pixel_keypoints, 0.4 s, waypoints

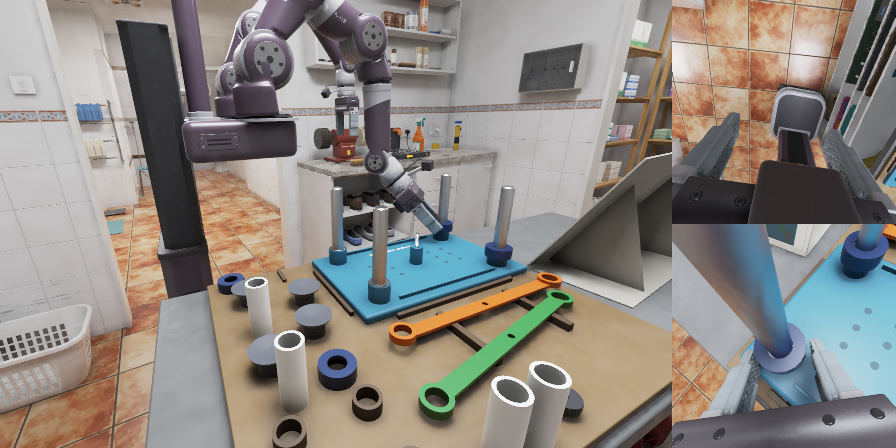R 259 -1 818, 68 74 3, -30 31 -90, 56. L 39 -336 1150, 2 95 32, 43 28 -86, 94. Base. Camera 1192, -2 -95 -32

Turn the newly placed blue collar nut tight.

R578449485609494486609508485 L509310500517363500503362500 B500500500
